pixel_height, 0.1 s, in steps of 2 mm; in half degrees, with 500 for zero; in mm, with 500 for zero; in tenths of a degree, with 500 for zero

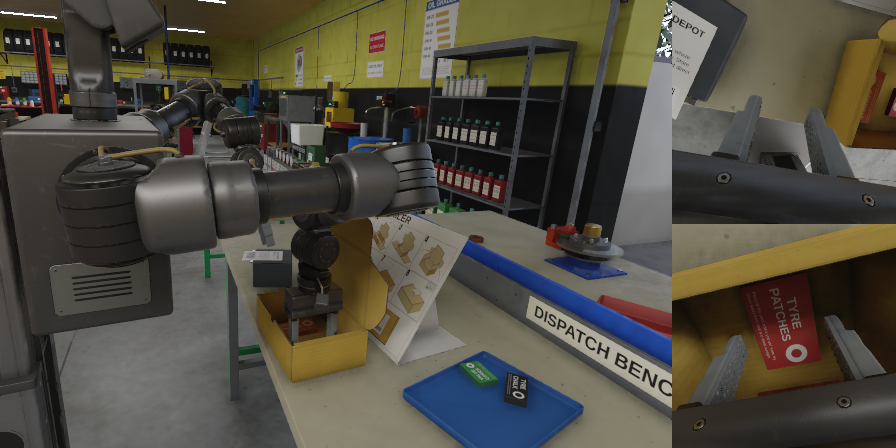R -25 488 806, 1 100 0, -90 1 -43, 70. L -162 366 1087, 28 96 -10, 39 -21 -90, 40. Base. Camera 1327, 1 28 96, 100 -5 0

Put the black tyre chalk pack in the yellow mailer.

R313320444500500500500 L267240481500500500500
